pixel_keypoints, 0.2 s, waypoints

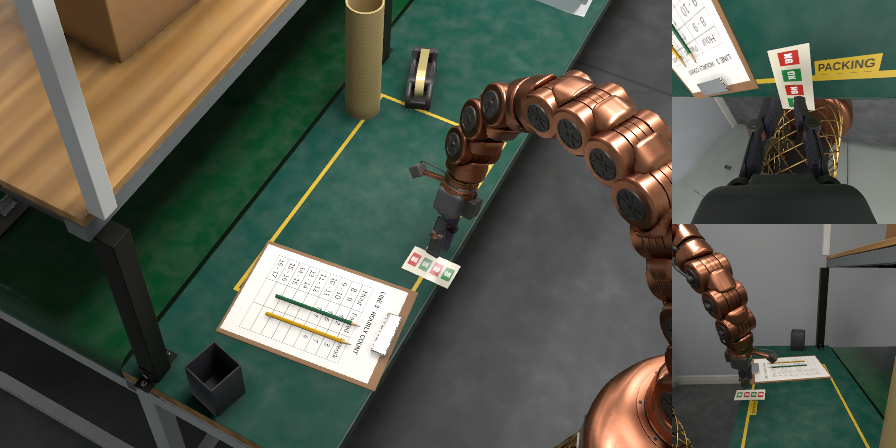R 197 41 1793, -21 81 54, 60 -33 73, 24. Camera 1521, -1 -60 -80

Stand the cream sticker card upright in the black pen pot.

R635452502606536494618529495
